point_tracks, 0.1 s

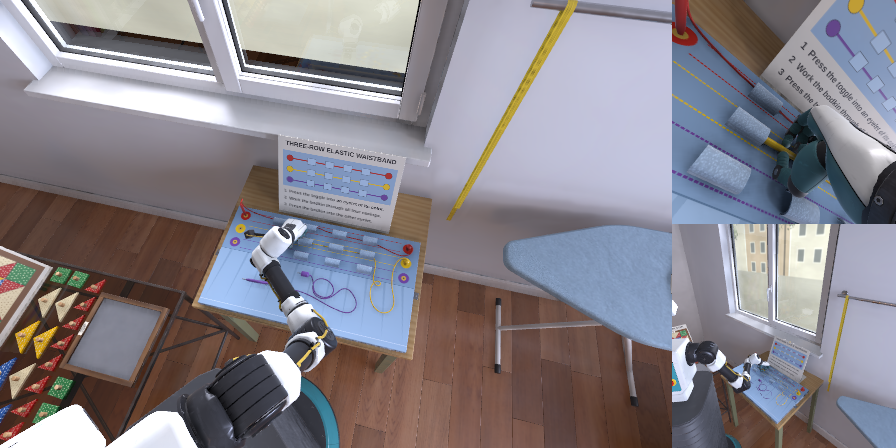R -151 56 1251, 7 50 87, 23 -85 47, 0, tips 18 34 105, 19 55 107, 6 43 73, -10 40 66, -22 39 59. Base. Camera 1118, -1 -48 -88
0: (286.1, 221.9, 1.147)
1: (291.7, 241.2, 1.246)
2: (293.4, 236.2, 1.256)
3: (0.018, 0.034, 0.105)
4: (0.019, 0.055, 0.107)
5: (0.006, 0.043, 0.073)
6: (-0.010, 0.040, 0.066)
7: (-0.022, 0.039, 0.059)
base: (0.000, 0.000, 0.000)

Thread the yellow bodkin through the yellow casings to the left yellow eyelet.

0: (281.8, 220.8, 1.148)
1: (287.5, 240.1, 1.248)
2: (289.1, 235.2, 1.257)
3: (0.018, 0.036, 0.105)
4: (0.019, 0.054, 0.107)
5: (0.006, 0.043, 0.072)
6: (-0.010, 0.040, 0.064)
7: (-0.021, 0.039, 0.058)
